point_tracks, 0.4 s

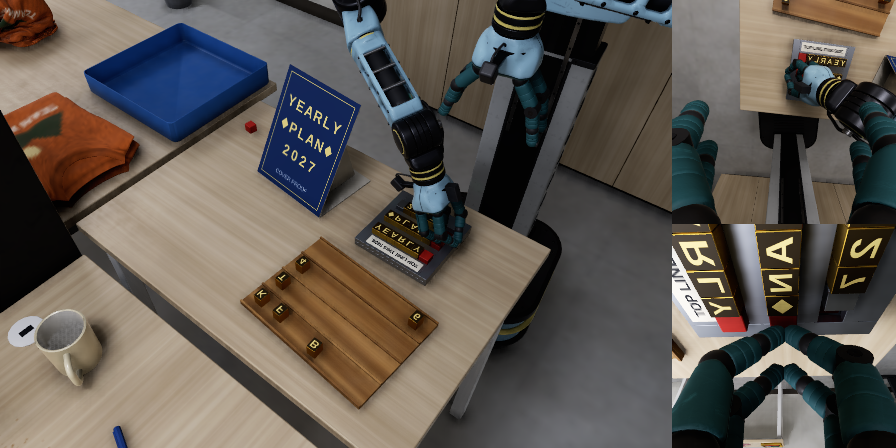R 209 25 1023, 33 80 50, 64 -58 51, 0, tips 18 -5 131, 19 7 131, -19 6 132, -19 -6 131. L 224 -155 776, 0 67 75, -85 -40 36, 112, tips 19 66 131, 19 -66 131, -19 -66 131, -19 66 131. Base. Camera 836, 0 -67 -75
0: (430.4, 182.9, 0.963)
1: (443.2, 239.4, 1.018)
2: (448.9, 233.2, 1.028)
3: (0.018, -0.005, 0.131)
4: (0.019, 0.007, 0.131)
5: (-0.019, 0.006, 0.132)
6: (-0.019, -0.006, 0.131)
10: (511.6, 37.0, 0.687)
11: (449.1, 99.9, 0.800)
12: (536.6, 129.7, 0.753)
13: (0.019, 0.066, 0.131)
14: (0.019, -0.066, 0.131)
15: (-0.019, -0.066, 0.131)
16: (-0.019, 0.066, 0.131)
base: (0.000, 0.000, 0.000)

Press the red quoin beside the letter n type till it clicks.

0: (429.8, 185.7, 0.969)
1: (442.5, 241.8, 1.023)
2: (448.2, 235.6, 1.034)
3: (0.018, 0.008, 0.124)
4: (0.019, -0.013, 0.120)
5: (-0.019, -0.014, 0.120)
6: (-0.019, 0.013, 0.120)
10: (511.7, 36.7, 0.687)
11: (449.2, 99.6, 0.800)
12: (536.7, 129.4, 0.753)
